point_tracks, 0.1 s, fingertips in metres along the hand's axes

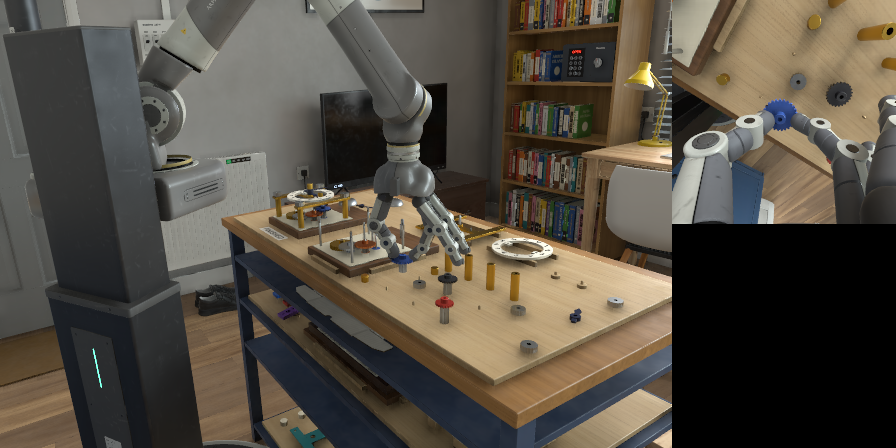R 134 47 1023, 5 95 29, 92 7 -39, 18, tips 0 -23 176, 30 108 170, 0 18 179, -30 107 170. Base. Camera 461, -5 -95 -30
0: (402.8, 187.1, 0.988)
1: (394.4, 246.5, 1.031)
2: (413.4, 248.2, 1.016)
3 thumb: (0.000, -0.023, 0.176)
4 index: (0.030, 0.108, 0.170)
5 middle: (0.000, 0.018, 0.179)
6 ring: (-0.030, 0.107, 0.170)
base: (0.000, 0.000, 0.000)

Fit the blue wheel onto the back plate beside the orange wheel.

0: (392.7, 175.0, 1.042)
1: (388.8, 231.9, 1.083)
2: (399.3, 233.2, 1.072)
3 thumb: (0.000, -0.008, 0.170)
4 index: (0.030, 0.103, 0.173)
5 middle: (0.000, -0.006, 0.168)
6 ring: (-0.030, 0.100, 0.175)
